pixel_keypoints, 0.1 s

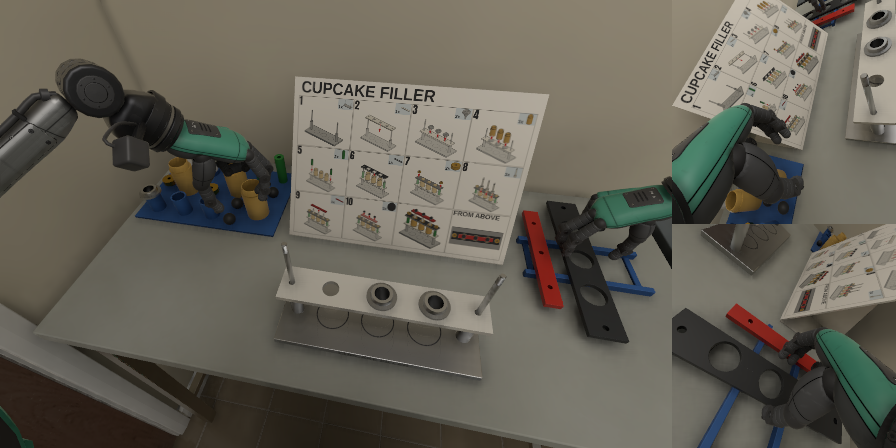R 453 47 577, 1 67 74, -98 -14 15, 64, tips 15 7 125, 24 86 126, 6 86 125, -10 40 66, -22 39 59. L -149 -41 502, 3 66 75, -88 37 -29, 52, tips 15 -14 124, 24 -80 125, 6 -80 125, -10 -40 66, -21 -39 60. Base. Head 11 43. Camera 1320, -2 -66 -75

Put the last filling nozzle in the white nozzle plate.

R797465500780543499725532501t500500500i500500500m500500500r500500500l500499500 L355357574361466559399441564t500500500m500500500r500500500l500500500 B500500500
